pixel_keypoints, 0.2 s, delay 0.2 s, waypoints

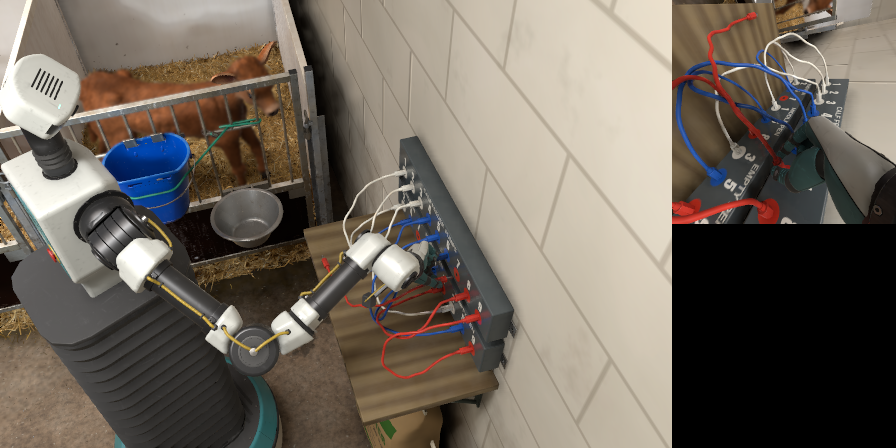R 225 123 1414, 72 44 54, -23 -58 78, 5, tips 16 30 125, 18 54 126, 6 45 62, -10 43 55, -22 42 51. Base. Camera 1350, -5 -67 -74

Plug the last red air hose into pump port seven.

R570541504606578505604570501t503517495i501485494m500499501r500500500l501499501 B501500501
